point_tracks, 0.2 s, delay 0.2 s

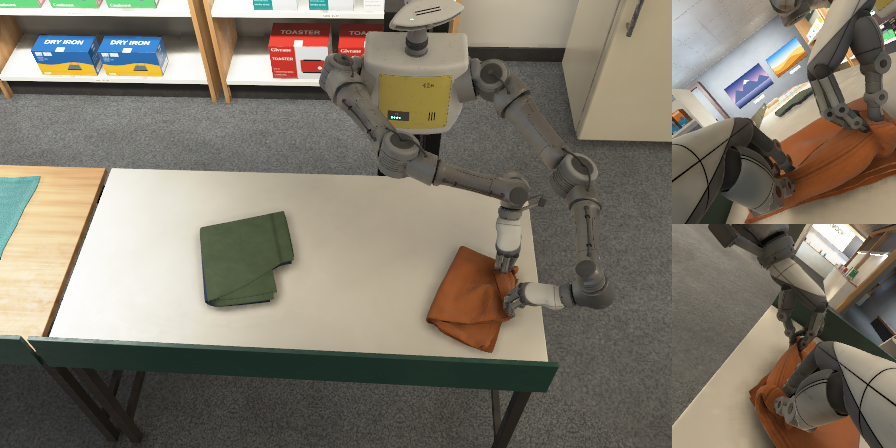R 495 110 1954, 4 61 79, -17 79 -59, 0, tips 20 56 131, 17 73 136, 5 71 135, -11 65 131. L 492 227 1866, -37 52 77, 92 33 22, 0, tips 19 -50 131, 27 -67 137, 5 -63 137, -11 -54 132. Base. Camera 1693, -4 -61 -79
0: (513.1, 236.6, 1.859)
1: (506.1, 258.2, 1.960)
2: (506.0, 263.9, 1.949)
3: (0.020, 0.056, 0.131)
4: (0.017, 0.073, 0.136)
5: (0.005, 0.071, 0.135)
6: (-0.011, 0.065, 0.131)
10: (539.4, 286.0, 1.773)
11: (516.3, 306.4, 1.868)
12: (510.1, 304.1, 1.863)
13: (0.019, -0.050, 0.131)
14: (0.027, -0.067, 0.137)
15: (0.005, -0.063, 0.137)
16: (-0.011, -0.054, 0.132)
base: (0.000, 0.000, 0.000)

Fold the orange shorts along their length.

0: (513.2, 240.3, 1.871)
1: (506.3, 261.6, 1.973)
2: (506.1, 267.2, 1.961)
3: (0.024, 0.088, 0.110)
4: (0.021, 0.042, 0.124)
5: (0.006, 0.058, 0.130)
6: (-0.011, 0.064, 0.131)
10: (538.2, 289.7, 1.784)
11: (515.7, 309.9, 1.879)
12: (509.5, 307.7, 1.875)
13: (0.023, -0.084, 0.110)
14: (0.020, -0.035, 0.122)
15: (0.006, -0.045, 0.128)
